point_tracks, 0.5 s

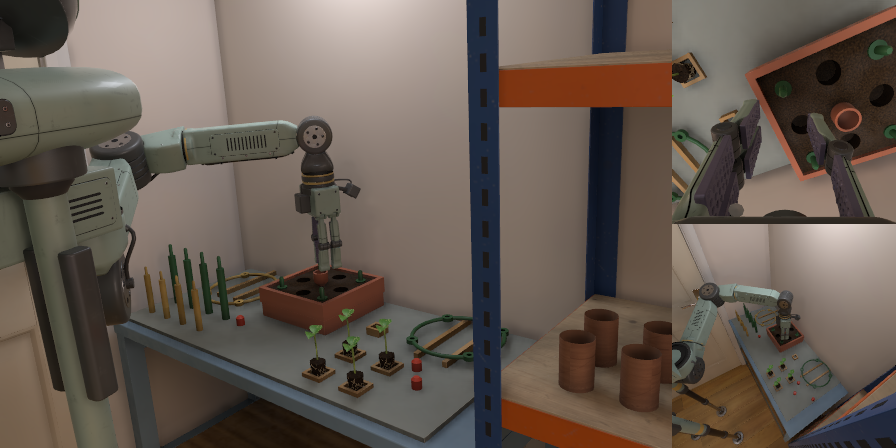R -23 66 1282, 8 96 26, -41 -20 89, 43. Base. Camera 543, -7 -96 -25
0: (318.7, 197.7, 1.251)
1: (329.9, 260.0, 1.254)
2: (317.7, 252.1, 1.310)
base: (0.000, 0.000, 0.000)

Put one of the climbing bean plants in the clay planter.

0: (335.2, 223.3, 1.144)
1: (355.4, 288.0, 1.159)
2: (325.0, 284.6, 1.189)
